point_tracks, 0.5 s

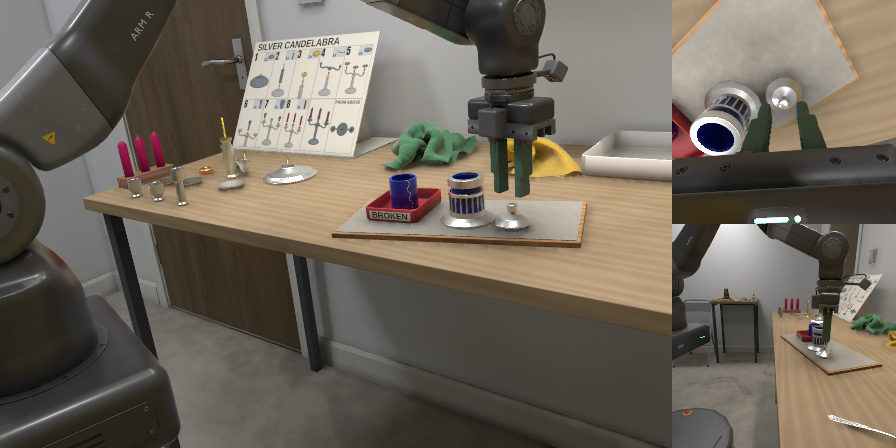R 244 -54 851, 12 94 33, 57 21 -80, 26. Camera 335, -12 -94 -33
0: (508.1, 97.9, 0.811)
1: (497.7, 181.9, 0.869)
2: (524.1, 187.1, 0.832)

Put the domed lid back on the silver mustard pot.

0: (508.4, 107.1, 0.814)
1: (498.1, 190.2, 0.872)
2: (524.3, 195.7, 0.835)
